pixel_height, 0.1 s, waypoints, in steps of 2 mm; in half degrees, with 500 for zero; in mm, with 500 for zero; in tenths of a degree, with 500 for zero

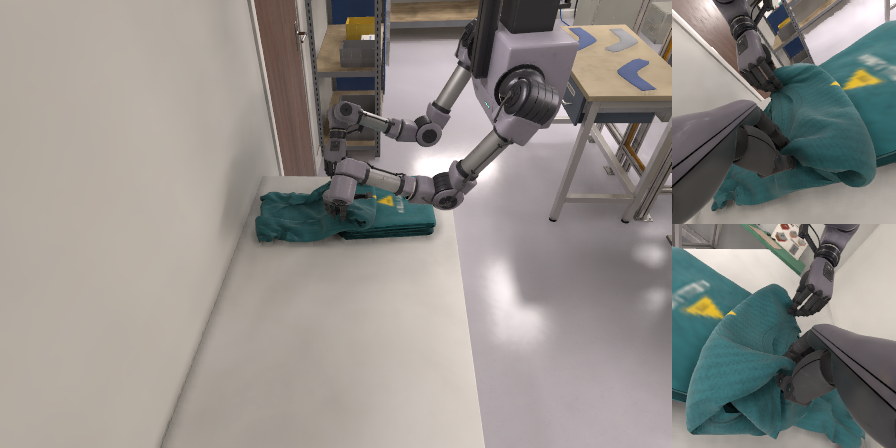R -41 966 1322, -1 100 -5, -16 -5 -99, 0, tips 17 46 119, 22 62 126, 5 59 125, -12 56 122, -30 55 109. L -40 967 1110, -1 100 5, 21 5 -98, 2, tips 15 -36 126, 21 -53 126, 5 -53 127, -11 -49 121, -29 -53 109. Base. Camera 1868, -4 67 74, 100 6 0

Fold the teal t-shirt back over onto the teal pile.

R341171459489503502500t504528483i498473488m500487494r500497499l500499500 L343209460511498503498t505461482i498522491m500513493r501501500l501505500 B500500500
